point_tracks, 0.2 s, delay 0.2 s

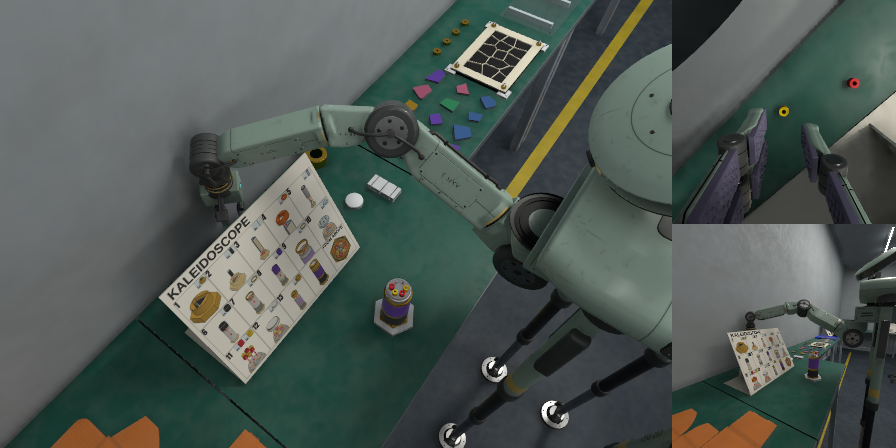R -249 -24 1186, 1 44 90, 99 -13 5, 28. Base. Camera 1088, -3 -52 -85
0: (220.4, 187.6, 1.078)
1: (221.5, 214.2, 1.185)
2: (241.6, 211.6, 1.187)
base: (0.000, 0.000, 0.000)

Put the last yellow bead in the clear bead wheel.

0: (223.4, 195.5, 1.104)
1: (224.3, 220.9, 1.210)
2: (243.8, 218.3, 1.212)
